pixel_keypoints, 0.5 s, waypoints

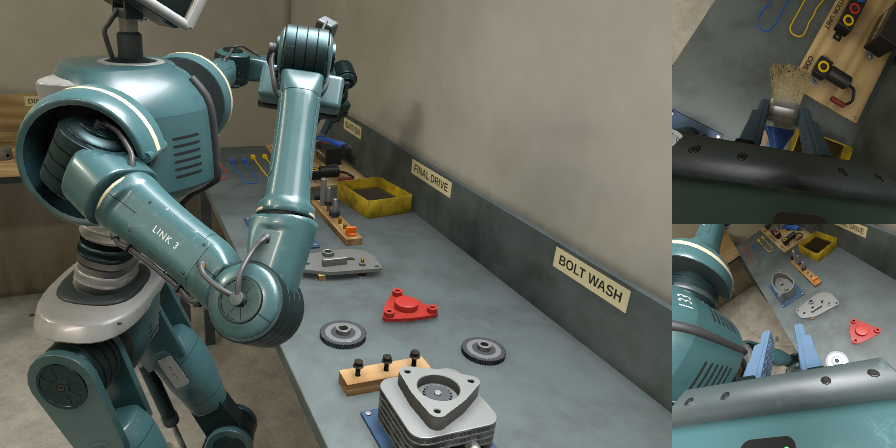R -58 -162 921, -11 19 98, 98 17 7, 28. L -53 -264 1741, -36 62 70, 80 -19 57, 38. Base. Camera 606, 5 -93 -37

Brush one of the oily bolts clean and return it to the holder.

R465292498446336499476345499 L495315499488360498474363501 B498511509
